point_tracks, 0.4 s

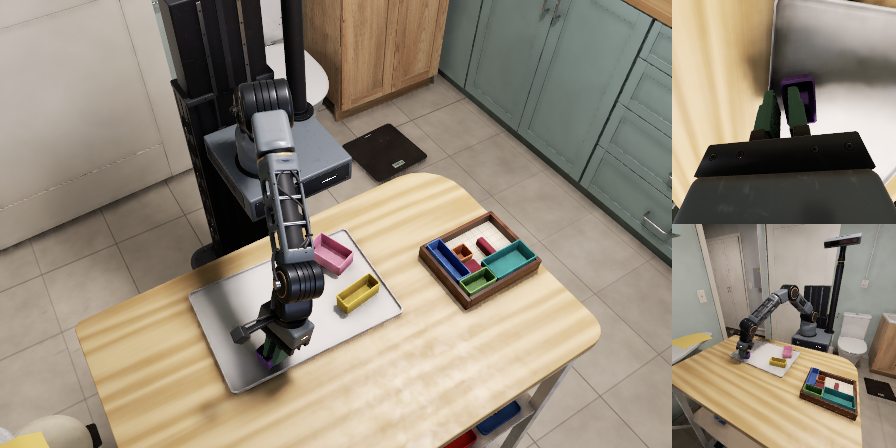R -115 247 1125, -26 78 57, -72 -55 42, 14. Base. Camera 1930, 0 -64 -77
0: (289.1, 307.6, 1.056)
1: (281.5, 356.4, 1.118)
2: (269.8, 345.2, 1.132)
base: (0.000, 0.000, 0.000)

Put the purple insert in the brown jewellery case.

0: (289.3, 307.7, 1.057)
1: (279.3, 354.3, 1.121)
2: (272.3, 347.6, 1.129)
